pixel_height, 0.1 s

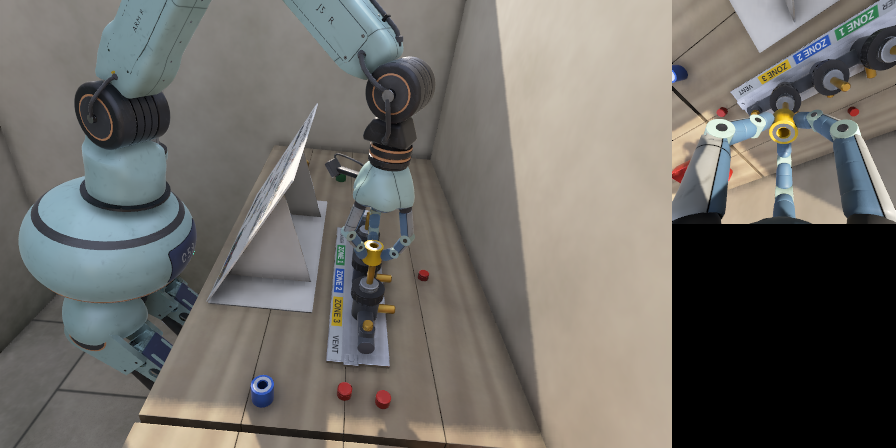R 92 366 519, -1 100 0, 88 1 47, 26, tips 0 -21 146, 18 10 146, -18 11 146. Base. Camera 521, 4 53 85, 100 -8 0

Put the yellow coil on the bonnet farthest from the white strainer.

R374248152500498499485t500512495i484492492m515491492
